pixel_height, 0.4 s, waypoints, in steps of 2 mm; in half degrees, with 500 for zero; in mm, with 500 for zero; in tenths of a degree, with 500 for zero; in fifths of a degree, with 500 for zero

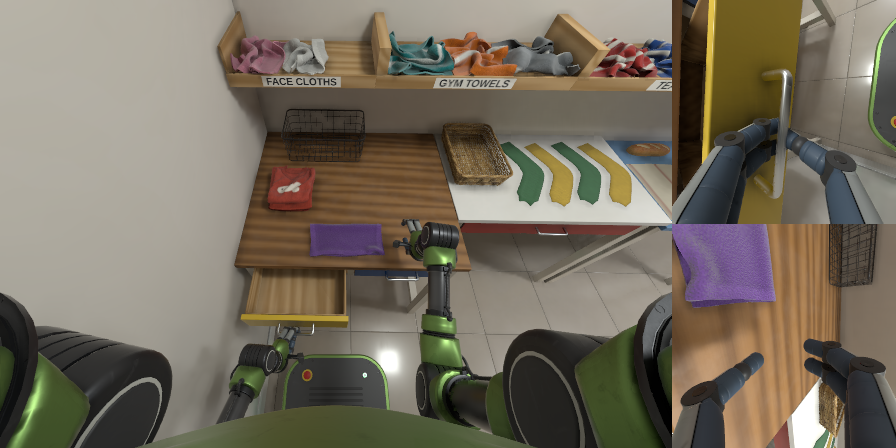R 247 768 456, -9 62 78, 1 -78 63, 43, tips 0 -31 146, 12 30 147, -12 30 147. L -143 957 160, 27 69 67, -1 70 -72, 0, tips 0 2 143, 12 -4 145, -12 -1 144. Base. Head 0 57. Camera 1639, 0 84 54, 100 0 0

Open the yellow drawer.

R406232436499499500499t500500500i500500500m500500500 L293342342500503497501t500478486i500521488m500515491 B500500500 E500500
